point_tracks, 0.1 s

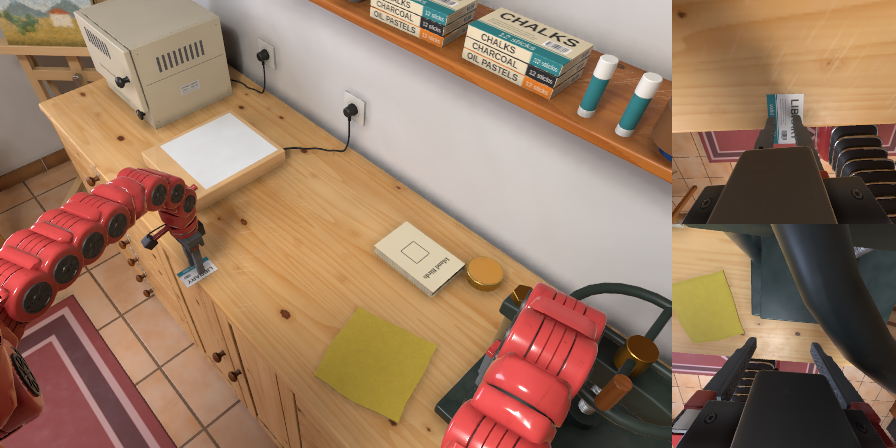R 267 276 783, 0 67 74, 68 55 -49, 80. L -343 102 1224, 0 67 75, 71 53 -47, 25. Camera 1002, 0 -67 -75
0: (527.2, 363.6, 0.694)
1: (478.9, 376.3, 0.807)
2: (532.7, 422.1, 0.759)
10: (184.7, 232.7, 1.135)
11: (200.8, 269.7, 1.214)
12: (190.2, 259.4, 1.235)

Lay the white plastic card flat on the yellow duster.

0: (527.3, 363.7, 0.694)
1: (478.9, 376.4, 0.807)
2: (532.7, 422.2, 0.758)
10: (179.8, 235.6, 1.129)
11: (200.9, 277.6, 1.198)
12: (181.4, 257.6, 1.239)
